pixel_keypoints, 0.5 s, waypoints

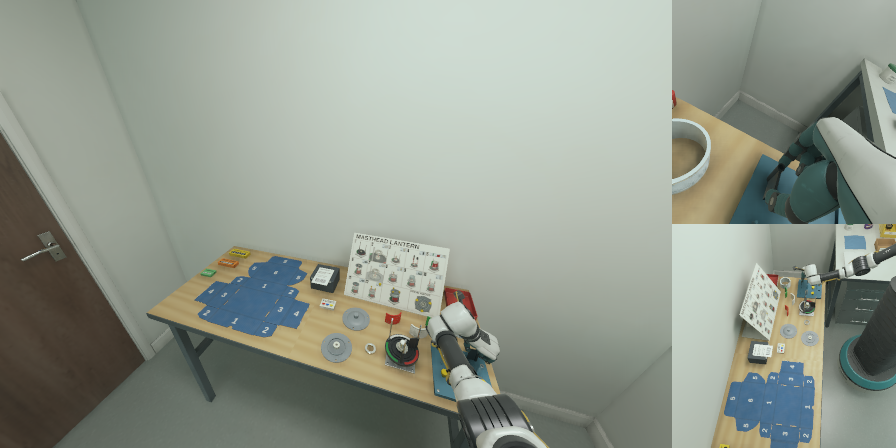R 477 431 764, 7 78 62, 96 13 -26, 16, tips 15 24 124, 15 67 125, 7 44 71, -10 40 64, -21 40 57. Base. Head -12 27. Camera 1592, 0 -89 -46

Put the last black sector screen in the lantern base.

R653636451635664453643665462t501506499i501494499m500500494r500501495l500500497 B499500500
